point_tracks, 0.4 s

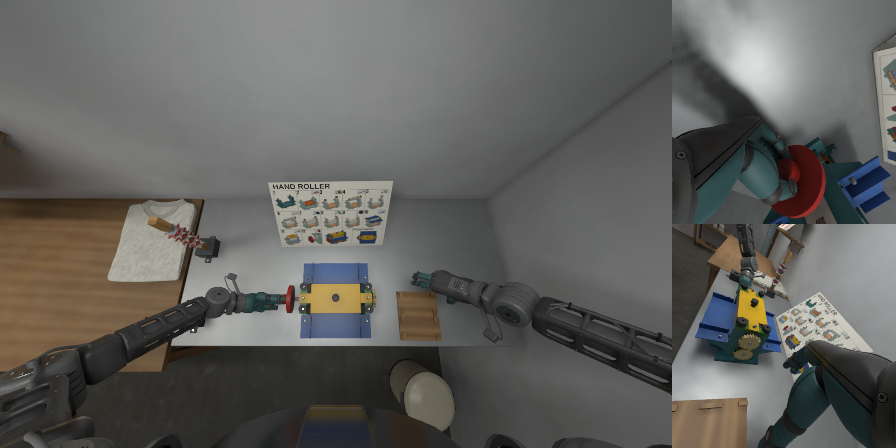R 293 204 691, -1 36 93, -84 -50 18, 96, tips 15 -11 123, 23 105 125, 6 105 125, -10 40 66. L -185 272 818, 100 0 1, 1 -36 -93, 24, tips 15 -26 124, 24 -65 125, 6 -64 125, -10 -43 56. Base. Head 0 69. Camera 1723, 0 -36 -93
0: (450.1, 285.7, 0.579)
1: (448.8, 300.4, 0.680)
2: (413.8, 279.2, 0.702)
3: (0.015, -0.011, 0.123)
4: (0.023, 0.105, 0.125)
5: (0.006, 0.105, 0.125)
6: (-0.010, 0.040, 0.066)
10: (250.5, 298.1, 0.817)
11: (282.5, 297.9, 0.797)
12: (284.9, 298.5, 0.838)
13: (0.015, -0.026, 0.124)
14: (0.024, -0.065, 0.125)
15: (0.006, -0.064, 0.125)
16: (-0.010, -0.043, 0.056)
base: (0.000, 0.000, 0.000)
head: (0.001, 1.201)

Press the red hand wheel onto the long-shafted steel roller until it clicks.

0: (450.1, 285.7, 0.579)
1: (448.8, 300.4, 0.680)
2: (413.8, 279.3, 0.702)
3: (0.016, -0.010, 0.123)
4: (0.023, 0.105, 0.124)
5: (0.006, 0.104, 0.125)
6: (-0.010, 0.041, 0.065)
10: (254.6, 298.4, 0.815)
11: (287.3, 298.3, 0.803)
12: (288.7, 298.7, 0.830)
13: (0.017, -0.046, 0.118)
14: (0.022, -0.054, 0.122)
15: (0.006, -0.055, 0.121)
